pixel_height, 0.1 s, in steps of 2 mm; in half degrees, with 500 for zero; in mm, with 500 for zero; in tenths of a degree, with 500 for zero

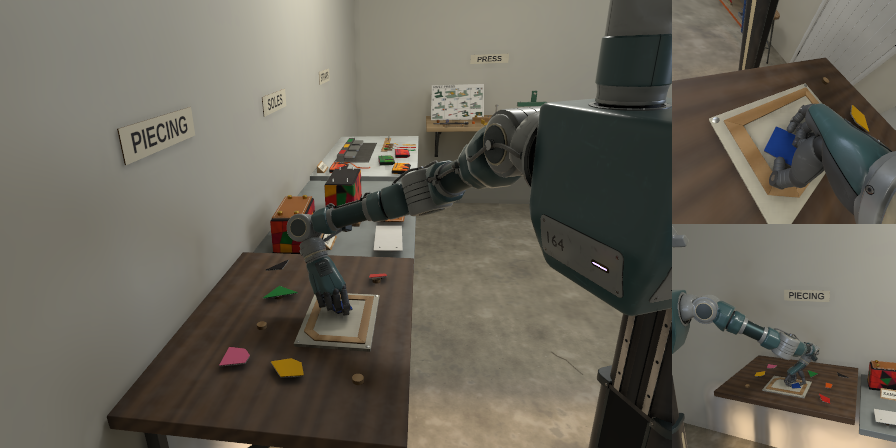R -15 623 1006, 16 98 8, 36 2 -93, 27, tips 16 17 107, 16 76 107, 7 43 71, -9 40 62, -21 39 57. Base. Camera 1446, -2 36 93, 100 4 0

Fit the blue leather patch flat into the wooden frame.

R340309410500500500485t499503500i500496500m500500496r500501498l500501498 B500500500
